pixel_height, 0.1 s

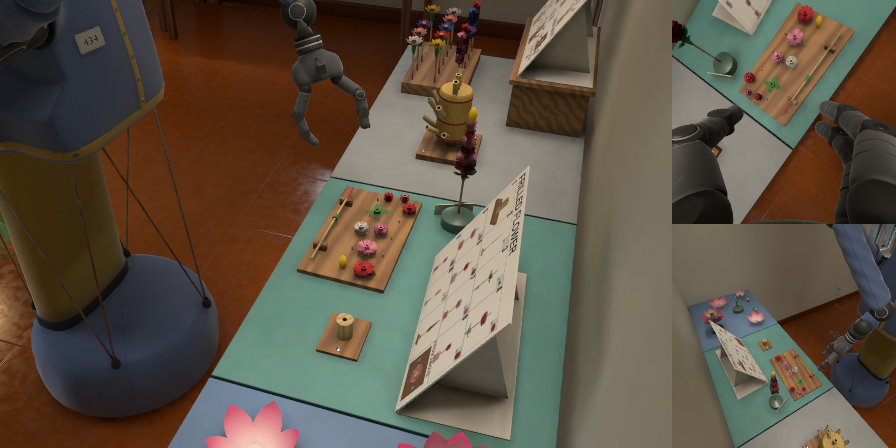R 5 792 1346, 31 88 -37, -94 24 -23, 99, tips 0 -66 177, 15 56 178, -15 56 178. Camera 981, 0 62 79, 100 -1 0

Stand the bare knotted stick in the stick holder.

R335142166512510499482t500509500i500488496m500488496
